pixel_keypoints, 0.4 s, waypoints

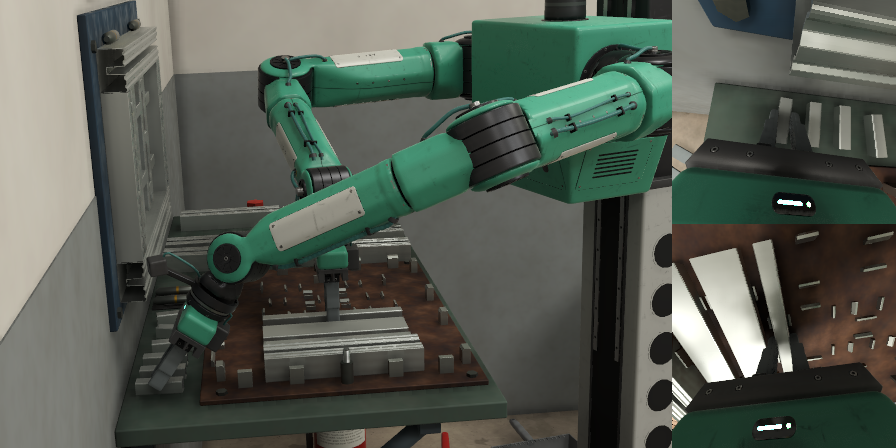R -6 146 1583, 4 97 26, -9 -25 96, 18. L -247 213 1366, -56 81 20, -4 -26 96, 18. Base. Camera 563, -4 -97 -26

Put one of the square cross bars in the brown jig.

R493527500496640496493625505 L369625500326719497323732503 B500500500
